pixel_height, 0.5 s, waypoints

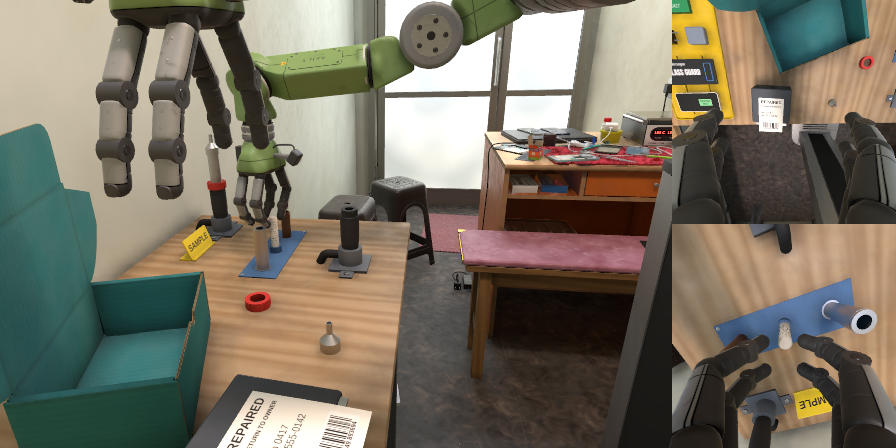R -147 300 837, 0 100 0, -47 0 -88, 30, tips 18 -23 146, 18 23 147, -18 23 147, -18 -23 147. L -106 71 349, 0 100 0, 23 0 97, 126, tips 18 74 147, 18 -74 147, -18 -74 147, -18 74 147. Base. Camera 374, -1 36 93, 100 3 0

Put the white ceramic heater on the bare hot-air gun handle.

R265220063500499500482t500510500i500491500m500491500r500509500 L201151303 B500500500
